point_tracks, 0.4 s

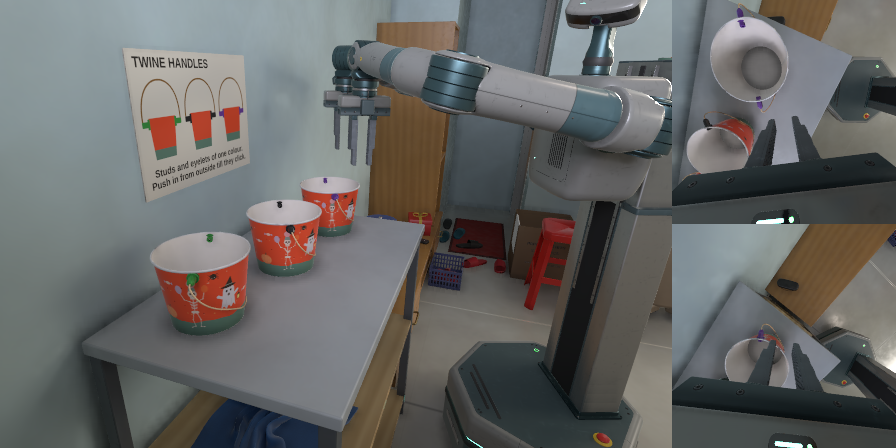R 25 -252 1313, -3 93 36, 98 -4 18, 30. L 67 -170 1098, -3 94 35, 98 -3 17, 30. Base. Camera 470, 2 -93 -35
0: (344.0, 105.4, 1.270)
1: (335.0, 144.3, 1.308)
2: (350.3, 144.2, 1.317)
10: (362.6, 113.2, 1.056)
11: (369.3, 159.3, 1.102)
12: (351.1, 159.4, 1.093)
base: (0.000, 0.000, 0.000)

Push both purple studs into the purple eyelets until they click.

0: (346.0, 103.7, 1.268)
1: (337.2, 142.7, 1.306)
2: (352.5, 142.5, 1.315)
10: (364.9, 110.9, 1.053)
11: (371.8, 157.1, 1.100)
12: (353.6, 157.3, 1.091)
